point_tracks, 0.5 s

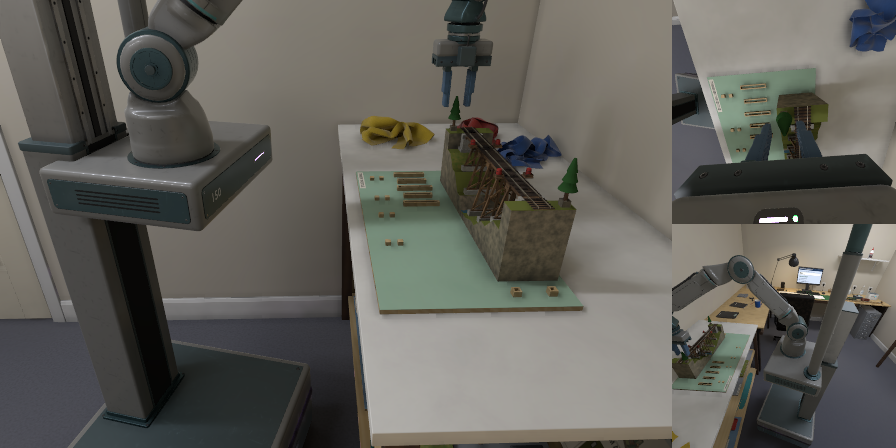R 257 -264 1003, 1 88 47, 100 -2 3, 35. Base. Camera 440, 0 -88 -47
0: (462.3, 39.4, 0.947)
1: (442.7, 99.6, 1.002)
2: (468.3, 99.2, 1.004)
base: (0.000, 0.000, 0.000)

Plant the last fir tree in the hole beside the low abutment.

0: (441.2, -8.8, 0.882)
1: (415.3, 58.3, 0.938)
2: (454.5, 58.0, 0.940)
base: (0.000, 0.000, -0.001)
